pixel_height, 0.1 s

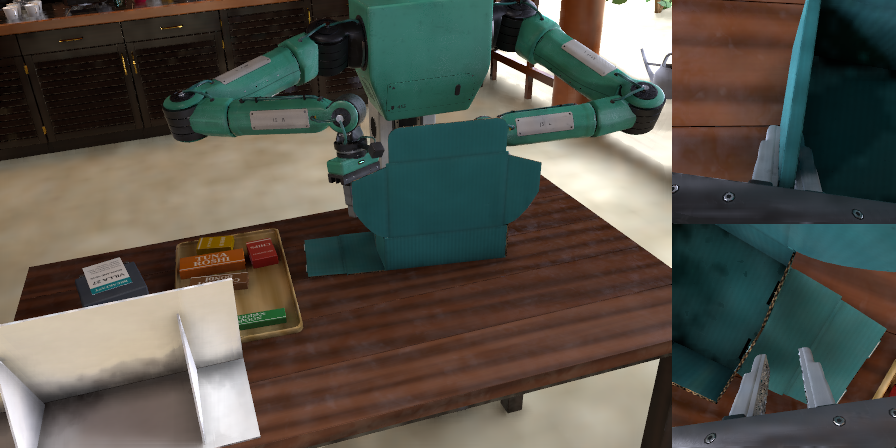R 6 640 1236, 7 99 -14, -72 -5 -70, 29. L 298 721 1270, 4 87 -49, -100 0 -9, 9. Base. Camera 749, -3 48 88, 100 7 0

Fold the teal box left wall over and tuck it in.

R356208108497529496491 L490226024499500500491 B500500500
